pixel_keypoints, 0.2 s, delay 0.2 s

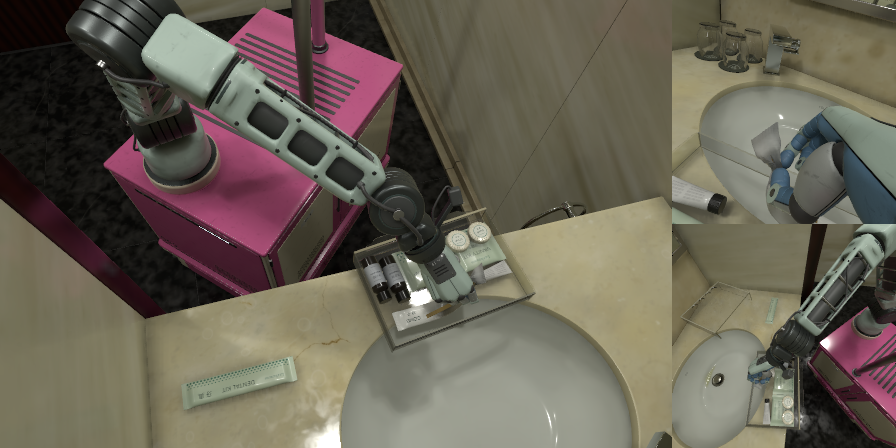R 216 103 769, 46 31 83, 35 80 -49, 0, tips 14 30 90, 16 45 92, 5 36 61, -8 34 54, -18 33 49. Camera 817, 0 -48 -88

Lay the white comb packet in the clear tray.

R636565572643582566650601563t500501499i500499499m500500500r500500499l500500499
